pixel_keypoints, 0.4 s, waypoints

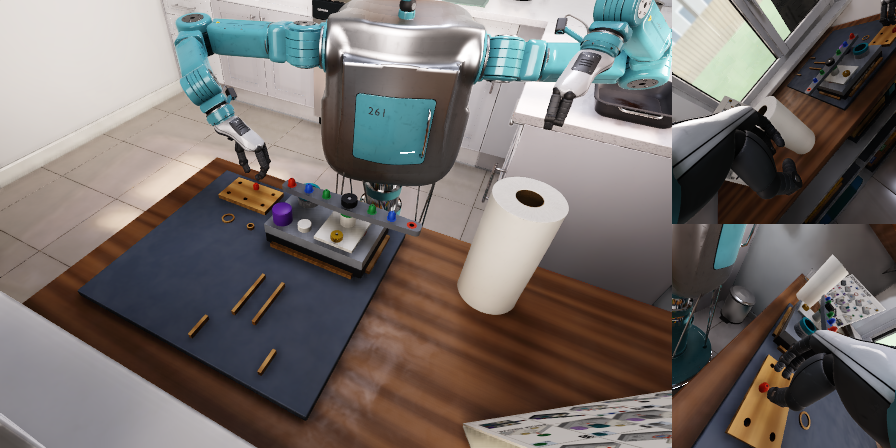R -203 -132 961, -2 73 68, 85 37 -37, 24, tips 15 27 124, 24 66 125, 6 67 125. L 418 -190 758, -2 73 69, 62 -53 58, 12, tips 17 -27 106, 18 -66 108, 7 -43 74. Base. Camera 650, 2 -73 -68

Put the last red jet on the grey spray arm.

R412360509409420510426430507t500500500i500500500m500500500 L740260500715347502710359498t500500500i501500500m500500500 B500500500
